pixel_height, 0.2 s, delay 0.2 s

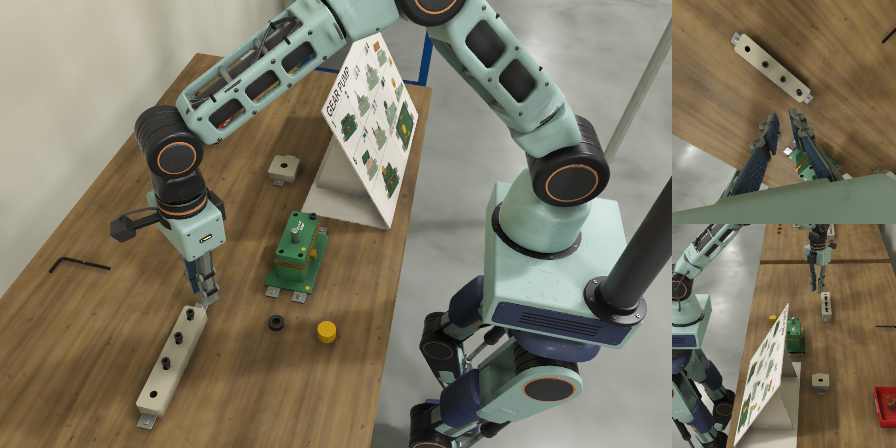R -183 681 510, 0 100 0, -66 0 75, 21. Base. Camera 822, 3 72 69, 100 -3 0

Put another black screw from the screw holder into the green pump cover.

R161335110499466501500 B500500500
